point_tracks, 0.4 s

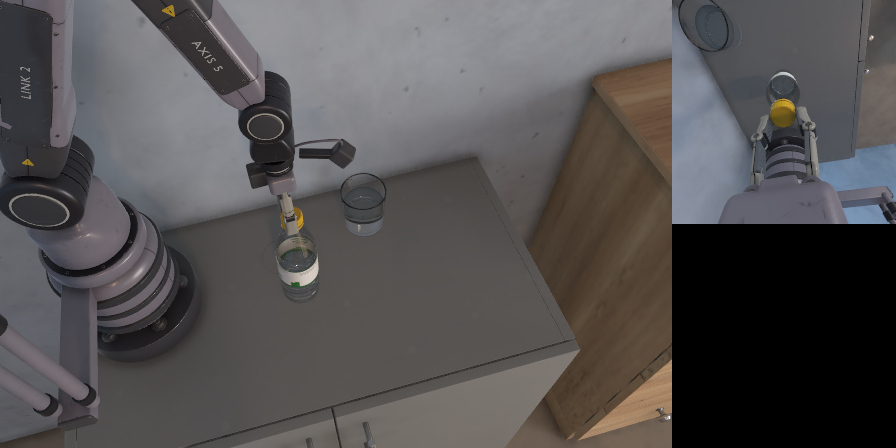R -68 -15 782, 5 57 82, 28 78 -56, 30. Camera 853, -6 -57 -82
0: (274.3, 154.6, 0.683)
1: (282.4, 198.7, 0.796)
2: (290.7, 226.6, 0.768)

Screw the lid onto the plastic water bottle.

0: (274.0, 155.0, 0.683)
1: (284.0, 207.3, 0.787)
2: (288.8, 217.9, 0.776)
